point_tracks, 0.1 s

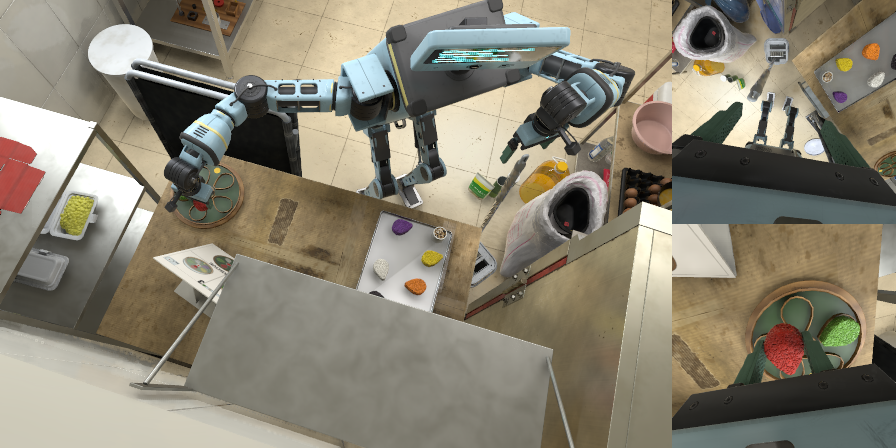R -430 -70 1463, -1 34 94, -94 -33 11, 49. L 493 -191 1194, -1 35 94, -93 34 -14, 110. Base. Camera 2247, 1 -35 -94
0: (189.7, 185.6, 1.350)
1: (210.3, 204.6, 1.459)
2: (190.7, 197.7, 1.466)
10: (544.1, 124.6, 1.081)
11: (501.9, 158.0, 1.184)
12: (545.3, 142.2, 1.203)
base: (0.000, 0.000, 0.000)

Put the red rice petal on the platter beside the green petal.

0: (181.8, 189.4, 1.361)
1: (201.9, 207.1, 1.472)
2: (183.5, 201.4, 1.477)
10: (544.2, 124.6, 1.081)
11: (501.9, 157.9, 1.184)
12: (545.3, 142.1, 1.203)
